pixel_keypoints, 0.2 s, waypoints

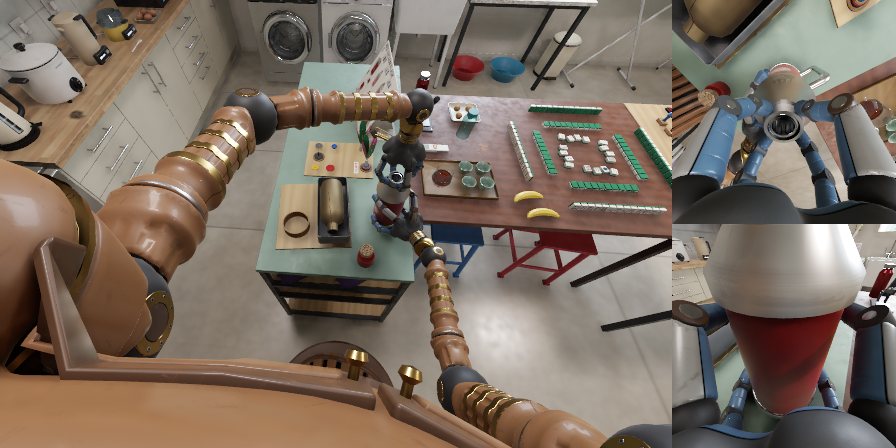R 206 -81 1082, -42 -69 59, 69 18 70, 145, tips 0 -85 179, 78 4 179, 5 80 179, -81 -4 179. L 208 -158 945, 0 51 86, -19 -84 50, 49, tips 0 34 178, 34 -1 178, -1 -35 178, -34 1 178. Base. Head 16 59. Camera 981, 0 -51 -86

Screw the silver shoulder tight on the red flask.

R568499501540461505561474496t502516501i474481497m480473497r526519497 L566392501557421497560440505t500481491i471501485m501529485r528498485 B500500500
